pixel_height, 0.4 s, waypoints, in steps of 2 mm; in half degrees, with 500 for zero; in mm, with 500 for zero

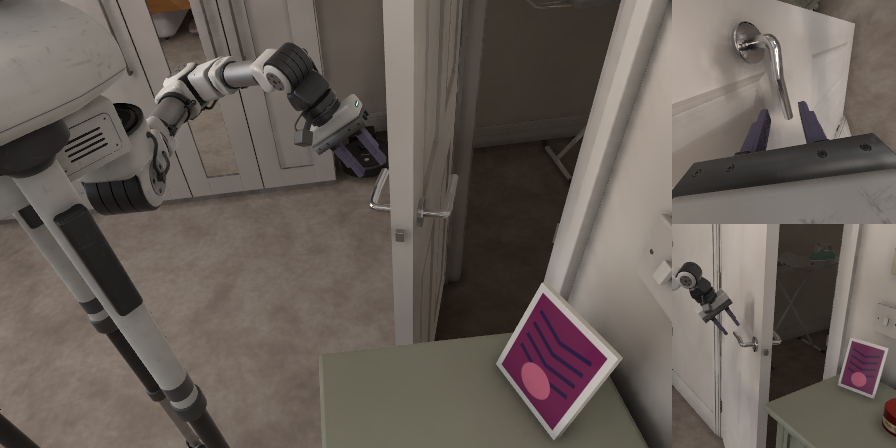R 9 511 740, 56 82 -15, -80 58 15, 40. Camera 1523, -7 66 75, 99 10 0

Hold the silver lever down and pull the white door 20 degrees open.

R349140529500500500501
